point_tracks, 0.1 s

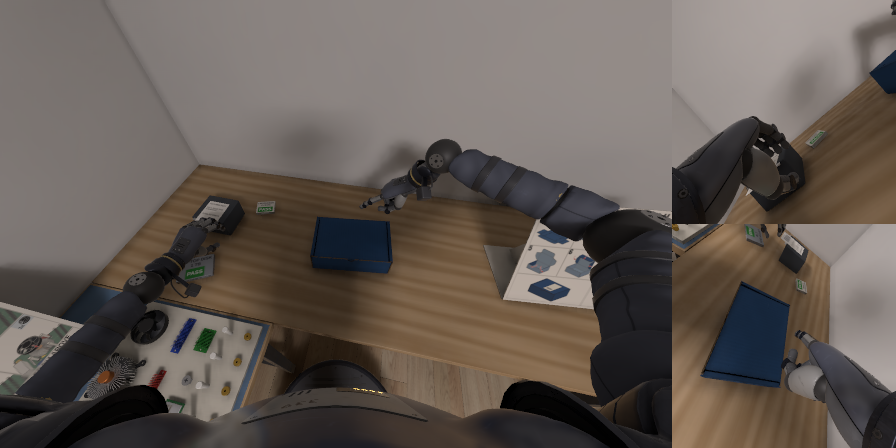R 173 -28 668, 19 67 72, -89 -20 42, 0, tips 30 83 86, 27 143 97, 5 40 64, -9 38 59, -21 38 55. L -364 40 692, 16 -5 99, -27 96 9, 38, tips 15 -20 124, 21 -74 125, 4 -73 125, -12 -74 121, -28 -76 109. Base. Head -1 52. Camera 664, 0 -61 -79
0: (393.1, 181.4, 0.581)
1: (396.6, 214.3, 0.663)
2: (389.9, 213.1, 0.672)
3: (0.030, 0.083, 0.086)
4: (0.027, 0.143, 0.097)
5: (0.005, 0.040, 0.064)
6: (-0.009, 0.038, 0.059)
7: (-0.021, 0.038, 0.055)
10: (185.3, 240.9, 0.574)
11: (215.0, 244.7, 0.695)
12: (219.1, 226.8, 0.689)
13: (0.015, -0.020, 0.124)
14: (0.021, -0.074, 0.125)
15: (0.004, -0.073, 0.125)
16: (-0.012, -0.074, 0.121)
17: (-0.028, -0.076, 0.109)
base: (0.000, 0.000, 0.000)
head: (-0.010, 0.911)

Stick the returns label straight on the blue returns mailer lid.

0: (393.1, 181.5, 0.582)
1: (396.6, 214.3, 0.664)
2: (390.0, 213.1, 0.672)
6: (-0.009, 0.038, 0.058)
7: (-0.021, 0.038, 0.054)
10: (168.7, 243.2, 0.586)
11: (201.4, 242.1, 0.709)
12: (204.1, 224.7, 0.697)
13: (0.015, -0.020, 0.125)
15: (0.004, -0.074, 0.125)
16: (-0.012, -0.075, 0.121)
base: (0.000, 0.000, 0.001)
